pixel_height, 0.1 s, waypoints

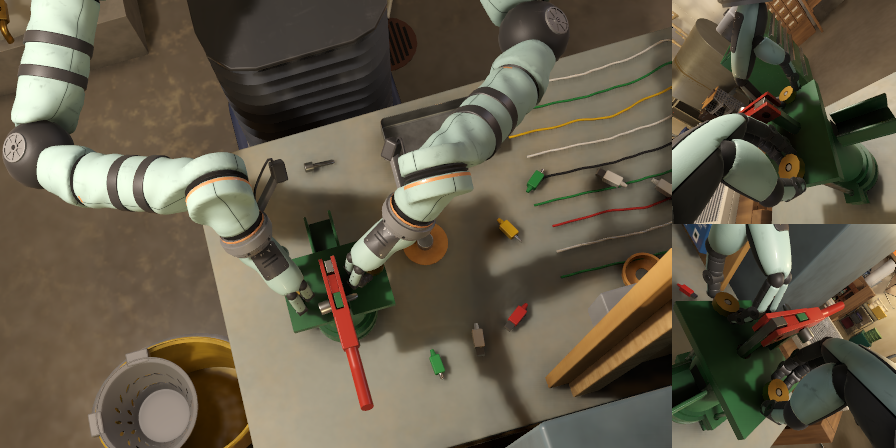R -160 1084 277, -1 100 0, 56 1 -83, 21, tips 13 23 104, 20 56 105, 5 57 105. L -51 1086 305, 1 100 0, 75 -1 66, 21, tips 12 -23 104, 20 -57 105, 5 -57 105. Base. Camera 1303, -9 94 32, 100 9 0

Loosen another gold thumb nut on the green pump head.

R291285219501445499486t499503499i499498499m500497499 L373263217500445501486t503497500i499501500m500501500 B500500500
